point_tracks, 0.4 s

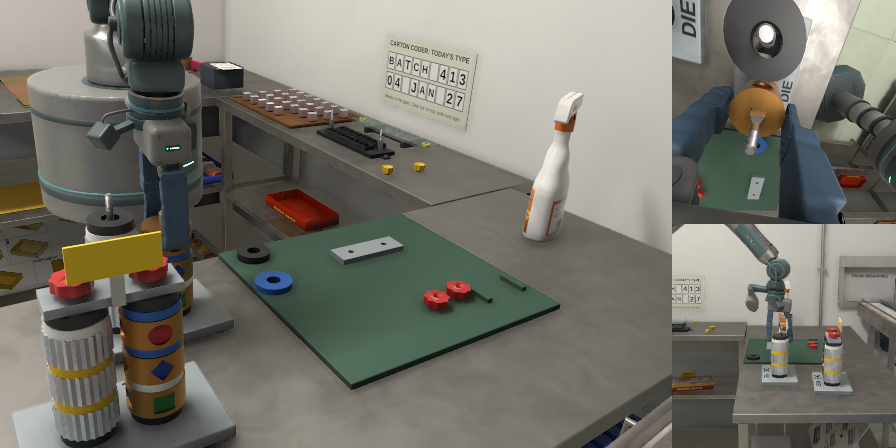R -232 -6 807, -12 87 48, -51 -47 72, 60. Camera 477, 7 -91 -41
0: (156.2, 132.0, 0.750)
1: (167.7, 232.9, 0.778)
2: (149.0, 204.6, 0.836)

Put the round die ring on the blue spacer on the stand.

0: (156.0, 132.5, 0.749)
1: (169.3, 236.2, 0.773)
2: (147.2, 202.3, 0.841)
